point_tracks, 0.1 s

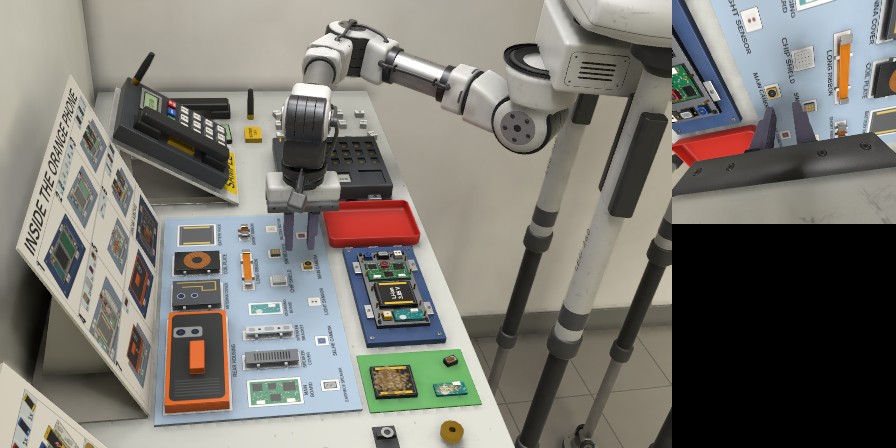R -59 28 1210, -7 81 58, -99 3 -17, 24. Base. Camera 777, 7 -81 -58
0: (302.2, 178.0, 1.141)
1: (312.1, 239.8, 1.214)
2: (285.3, 240.7, 1.207)
base: (0.000, 0.000, 0.000)

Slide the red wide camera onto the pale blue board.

0: (333.8, 179.8, 1.130)
1: (341.0, 242.2, 1.202)
2: (316.5, 243.2, 1.196)
